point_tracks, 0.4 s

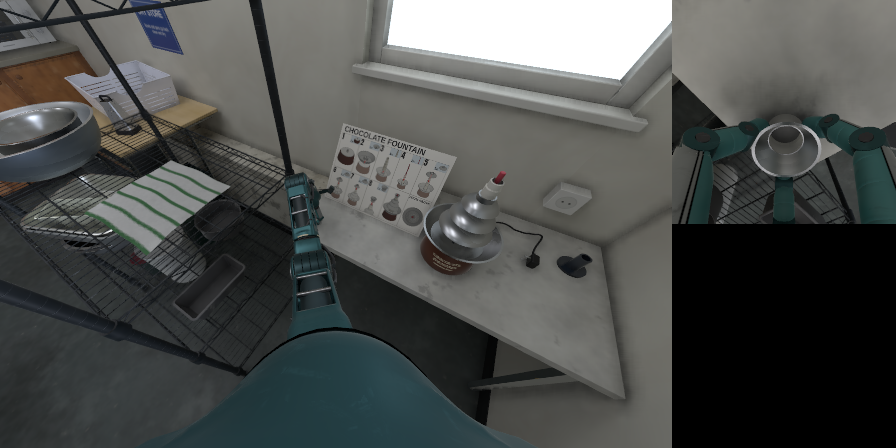R -101 -21 872, 0 63 78, -13 77 -62, 34, tips 0 -24 152, 24 14 152, -21 12 153. Base. Head 0 51. Camera 688, 0 -63 -78
0: (306.0, 195.3, 0.779)
1: (310.5, 212.4, 0.889)
2: (307.7, 222.9, 0.855)
3: (0.000, -0.024, 0.152)
4: (0.024, 0.014, 0.152)
5: (-0.021, 0.012, 0.153)
base: (0.000, 0.000, 0.000)
head: (-0.001, 0.892)

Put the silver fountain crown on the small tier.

0: (305.9, 194.7, 0.777)
1: (310.0, 213.4, 0.882)
2: (308.0, 220.9, 0.858)
3: (0.000, -0.012, 0.147)
4: (0.008, 0.005, 0.145)
5: (-0.005, 0.003, 0.144)
